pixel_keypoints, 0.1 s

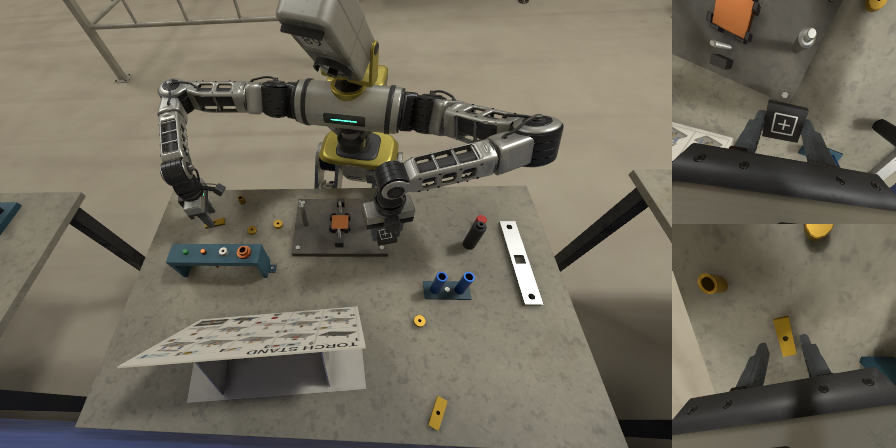R -395 -22 954, 7 54 84, 20 82 -54, 44. L 128 25 783, 7 54 84, 98 -18 3, 50. Base. Camera 800, -7 -54 -84

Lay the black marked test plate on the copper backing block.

R357453500375476500374500500 L528457517539497513517501516 B500500500
